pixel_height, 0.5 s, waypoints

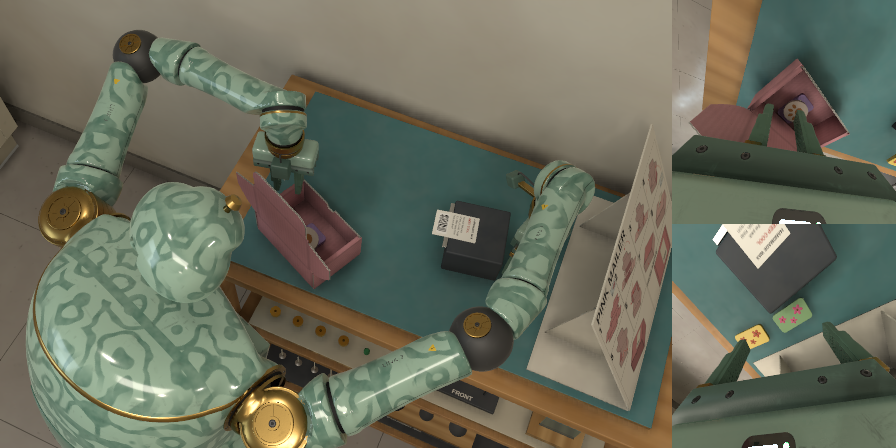R 361 1218 626, -6 100 -3, 65 6 75, 102. L -76 1216 765, 0 100 -6, 98 -1 -21, 30. Base. Camera 1358, 1 87 49, 100 -1 0

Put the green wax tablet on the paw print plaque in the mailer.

R525263086504456493500 L287184141500500500500 B500500499
